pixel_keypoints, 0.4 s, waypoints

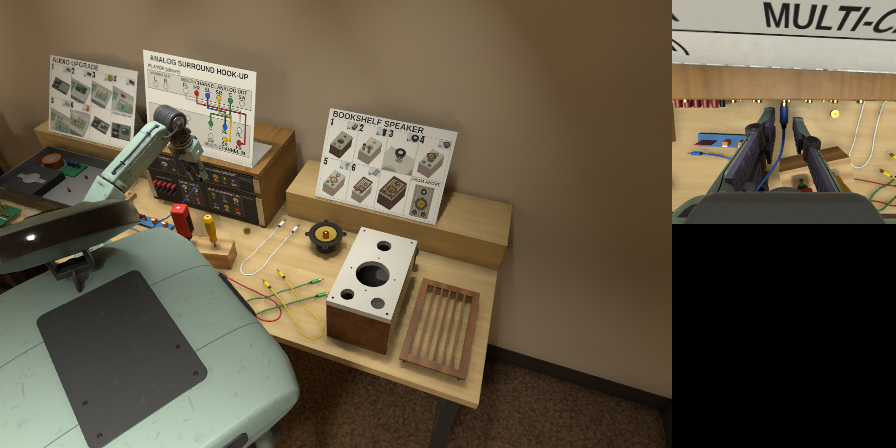R -456 -169 1500, 8 54 84, 94 24 -25, 22. Base. Camera 1921, 1 -73 -68

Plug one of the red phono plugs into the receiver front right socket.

R343377430351410438364411442 B500500500
